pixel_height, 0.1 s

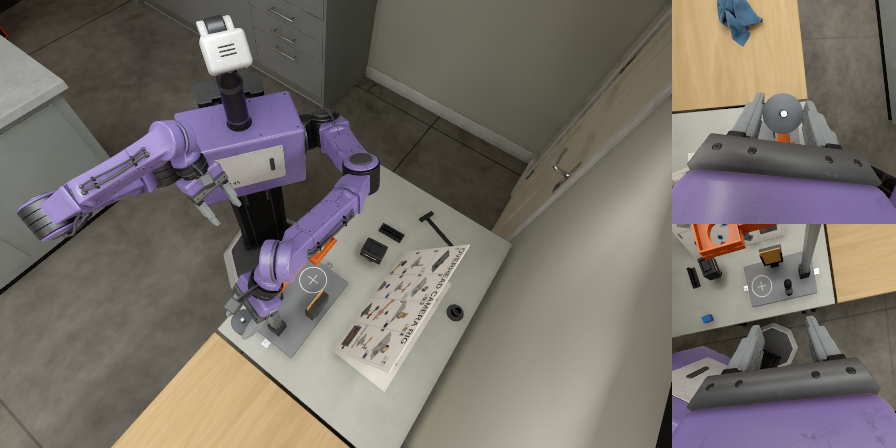R -231 782 452, 36 89 -28, -62 0 -79, 60. L -165 817 190, -44 82 -36, -63 1 78, 53. Base. Camera 1166, 5 88 47, 100 -5 0

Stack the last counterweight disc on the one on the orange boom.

R224209384 L240321348500500500521 B500500500
